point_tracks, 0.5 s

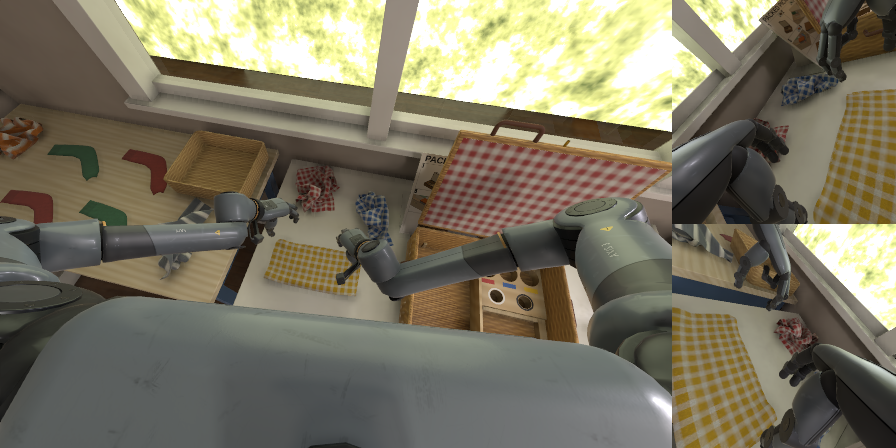R 40 91 754, 3 48 88, -39 -80 45, 68, tips 16 5 124, 27 89 125, 6 89 125, -13 40 66. L -170 5 798, -3 48 88, -73 59 -35, 67, tips 16 -5 124, 27 -88 125, 6 -88 125, -13 -40 67. Base. Head 6 63. Camera 1602, 0 -46 -89
0: (349.1, 235.9, 0.648)
1: (354.6, 265.8, 0.734)
2: (342.5, 240.9, 0.773)
3: (0.016, 0.005, 0.124)
4: (0.027, 0.089, 0.125)
5: (0.006, 0.089, 0.125)
6: (-0.013, 0.040, 0.066)
10: (275.4, 204.1, 0.693)
11: (270.8, 232.6, 0.783)
12: (292.7, 216.7, 0.813)
13: (0.016, -0.005, 0.124)
14: (0.027, -0.088, 0.125)
15: (0.006, -0.088, 0.125)
16: (-0.013, -0.040, 0.067)
base: (0.000, 0.000, 0.000)
head: (0.101, 1.098)

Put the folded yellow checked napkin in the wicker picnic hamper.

0: (339.8, 244.8, 0.644)
1: (348.9, 270.6, 0.736)
2: (329.8, 249.4, 0.766)
3: (0.017, 0.005, 0.124)
6: (-0.013, 0.040, 0.065)
10: (281.4, 209.1, 0.693)
11: (275.8, 233.8, 0.790)
12: (301.2, 223.1, 0.808)
14: (0.027, -0.089, 0.125)
15: (0.006, -0.089, 0.125)
